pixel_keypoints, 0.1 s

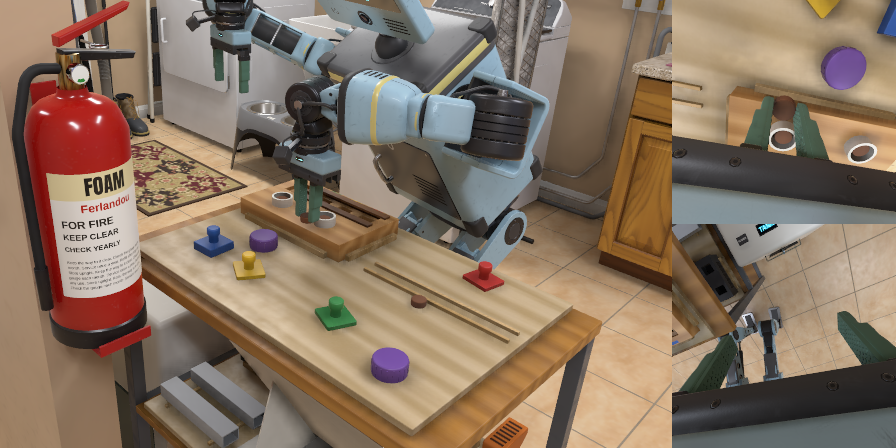R -242 -329 1569, -5 90 44, -58 -38 72, 110. L -52 -22 1229, -5 90 43, -72 -34 61, 23. Base. Camera 1415, 5 -90 -44

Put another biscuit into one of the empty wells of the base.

R394207500 L489363538480450535494459538 B500500500
